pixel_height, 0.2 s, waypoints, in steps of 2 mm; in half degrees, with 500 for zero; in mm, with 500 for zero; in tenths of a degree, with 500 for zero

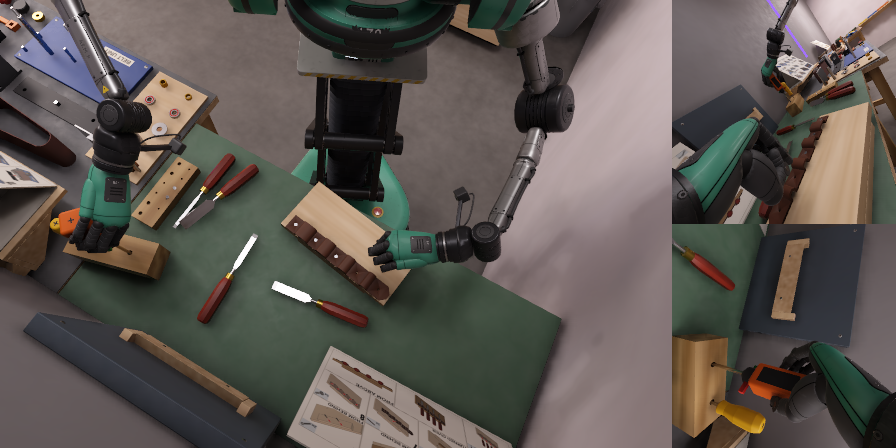R -407 688 226, -72 66 -23, 34 4 -94, 37, tips 15 23 124, 21 75 125, 4 75 125, -13 74 122, -28 73 109. L 114 805 220, -50 87 -1, 87 50 1, 0, tips 21 -44 81, 18 -48 124, 6 -44 74, -10 -40 66, -22 -39 60. Base. Camera 1732, 3 94 33, 100 -4 0

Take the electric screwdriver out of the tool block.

R097229517500500500485t499521495i500489498m500493498r500498499l500498500 L375250463t500500500i499500500m500500500r500500500l500500500 B500500500
